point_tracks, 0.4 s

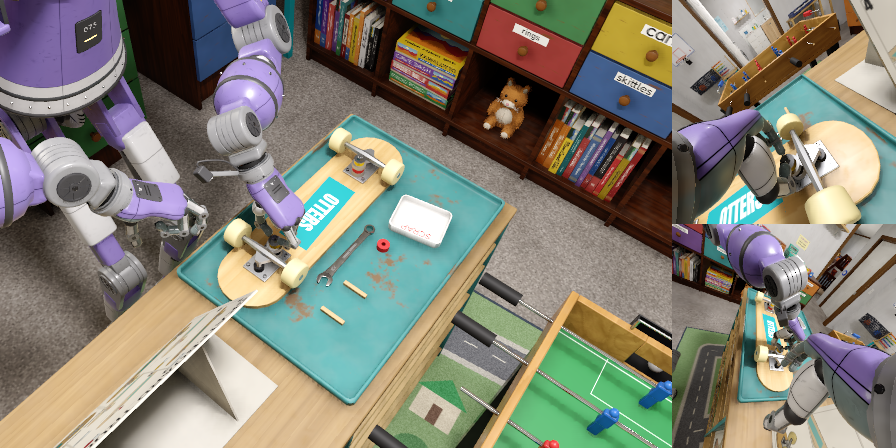R -269 13 954, -9 60 79, 91 -27 31, 74, tips 15 2 124, 23 91 125, 6 91 125, -10 40 66. L -109 29 1104, -9 60 80, -80 -52 30, 7, tips 17 -31 107, 19 -61 108, 6 -45 64, -10 -42 56. Base. Camera 967, 9 -60 -79
0: (153.2, 181.0, 0.859)
1: (134.1, 239.4, 0.940)
2: (193.9, 222.9, 0.969)
3: (0.015, 0.002, 0.124)
4: (0.023, 0.091, 0.125)
5: (0.006, 0.091, 0.125)
6: (-0.010, 0.040, 0.066)
10: (276.6, 197.1, 1.008)
11: (269.7, 234.7, 1.108)
12: (281.2, 242.6, 1.100)
13: (0.017, -0.031, 0.107)
14: (0.019, -0.061, 0.108)
15: (0.006, -0.045, 0.064)
16: (-0.010, -0.042, 0.056)
base: (0.000, 0.000, 0.000)

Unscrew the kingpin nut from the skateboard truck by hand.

0: (153.2, 181.3, 0.859)
1: (133.9, 239.6, 0.940)
2: (193.9, 223.1, 0.969)
4: (0.023, 0.092, 0.125)
10: (276.9, 198.0, 1.007)
11: (275.9, 233.5, 1.111)
12: (275.3, 246.1, 1.094)
14: (0.018, -0.063, 0.108)
15: (0.006, -0.044, 0.073)
16: (-0.010, -0.040, 0.064)
